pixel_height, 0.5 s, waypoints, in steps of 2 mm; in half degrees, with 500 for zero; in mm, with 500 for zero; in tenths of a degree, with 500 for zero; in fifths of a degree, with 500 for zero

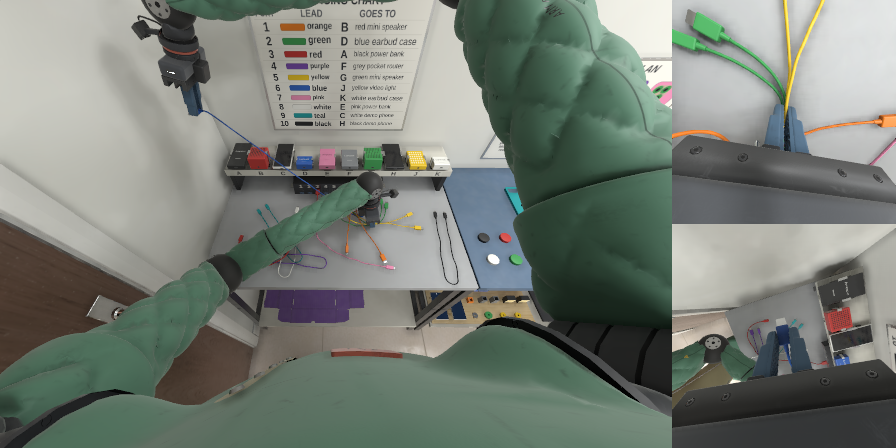R -350 312 574, -26 97 2, 8 0 100, 15. L 139 733 518, 17 98 1, 5 0 -100, 4. Base. Head -9 54. Camera 1549, 0 82 58, 100 0 0

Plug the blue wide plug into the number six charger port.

R194106618500500500485 L371222408500500500501 B500500500
